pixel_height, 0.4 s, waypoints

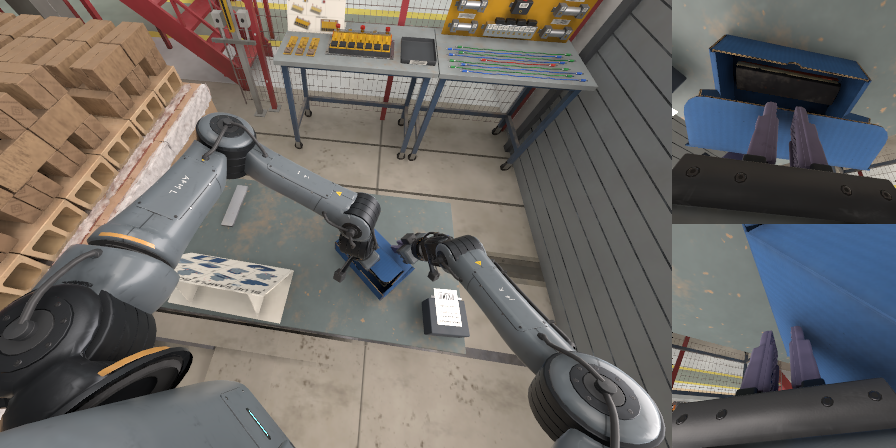R 212 748 312, -27 87 41, -77 6 -63, 17. L 87 695 253, 19 97 16, -64 0 77, 18. Base. Head 41 62. Camera 892, 0 88 47, 100 0 0

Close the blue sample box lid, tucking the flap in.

R395248137499500500501 L362261160511500487501
